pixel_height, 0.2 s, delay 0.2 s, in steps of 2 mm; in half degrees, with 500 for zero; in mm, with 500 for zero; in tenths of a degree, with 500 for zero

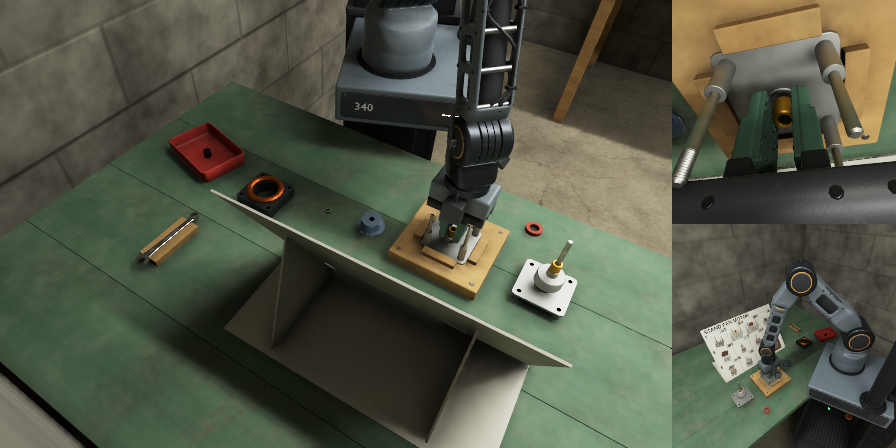R 207 610 542, 0 100 -1, 83 0 -55, 14. Base. Camera 1465, 1 74 67, 100 -1 0

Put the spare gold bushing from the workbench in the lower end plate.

R452229425500500500486 B500500500
